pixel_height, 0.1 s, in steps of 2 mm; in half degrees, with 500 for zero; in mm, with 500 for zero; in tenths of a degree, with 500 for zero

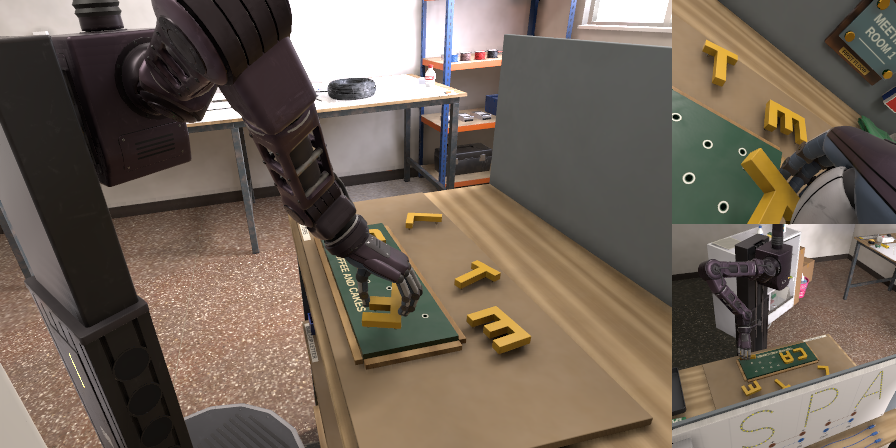R 50 397 525, 0 100 -1, 100 0 -9, 42, tips 14 10 105, 18 65 106, 3 64 105, -10 64 103, -23 59 92. Base. Camera 1341, -3 45 89, 100 7 0

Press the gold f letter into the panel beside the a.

R386291472500463500485t498525495i500486498m500490498r500496499l500500500 B500500500
